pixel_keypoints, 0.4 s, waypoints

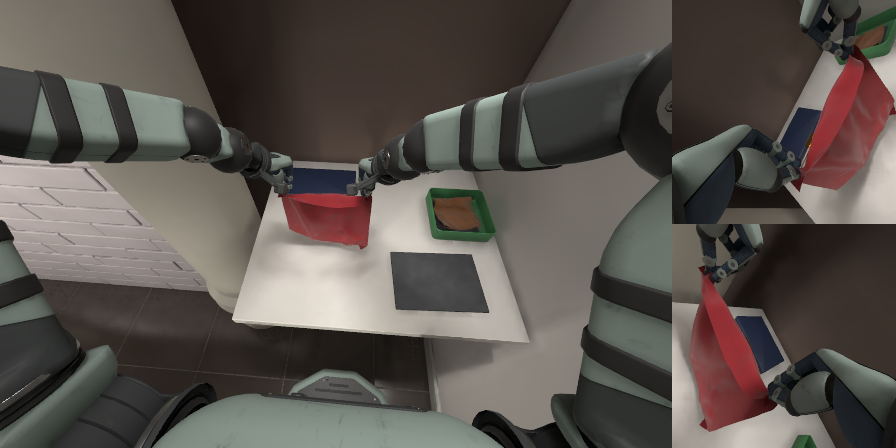R 70 -75 591, 0 58 81, -25 -79 56, 0, tips 14 35 104, 20 40 105, 5 37 104, -8 36 47. L -118 -83 596, 0 58 82, -40 75 -53, 0, tips 12 -33 105, 21 -40 105, 5 -38 104, -8 -36 47. Base. Head 5 54. Camera 671, 0 -58 -81

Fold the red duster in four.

R536378450532450457529441458t503529483i495485492m497487491r500499501 L435372449443446454449434461t504467482i493516492m499512492r500500500 B500500500
